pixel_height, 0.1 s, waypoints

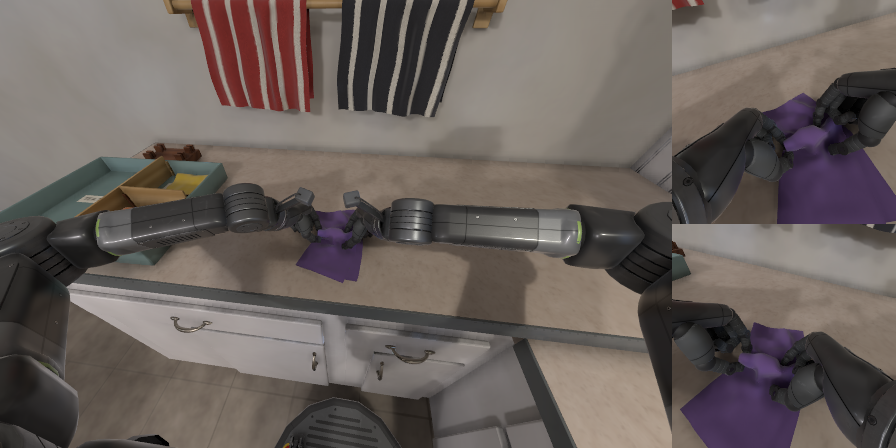R 26 417 384, -49 87 5, 10 0 99, 22, tips 17 21 124, 16 72 125, 6 44 73, -10 39 65, -22 40 57. L -47 420 391, 43 90 -5, -11 -1 -99, 0, tips 17 -37 120, 17 -58 121, 6 -43 70, -10 -41 62, -21 -39 57. Base. Head 8 42. Camera 431, 0 69 72, 100 0 0

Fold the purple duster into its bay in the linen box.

R346238009499501499513t498491501i499508501m500500500r500500500l500500501 L317236009500501500503t499504503i499496503m500500498r500500497l501500498 B500499500 E502500
